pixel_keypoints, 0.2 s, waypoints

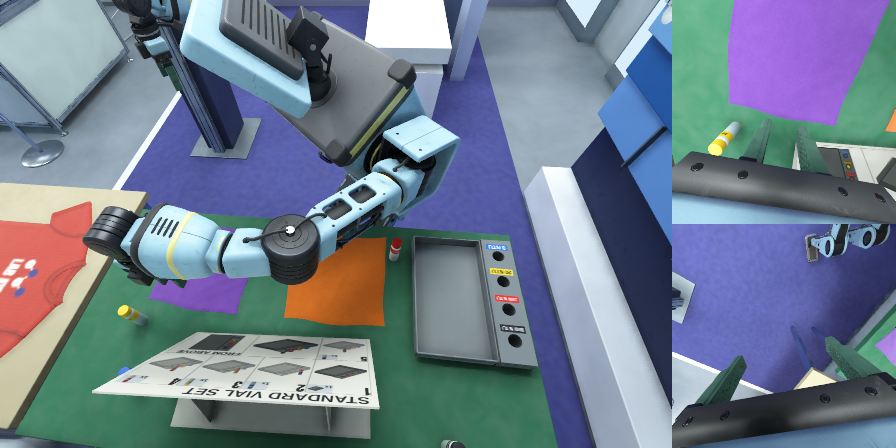R -512 -450 949, 6 60 80, 62 60 -50, 110. L -378 131 706, 3 56 83, 98 14 -13, 35. Base. Camera 760, -4 -55 -83

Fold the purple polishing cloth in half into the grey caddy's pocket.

R315231521328284517343303513 L308547500 B500500500
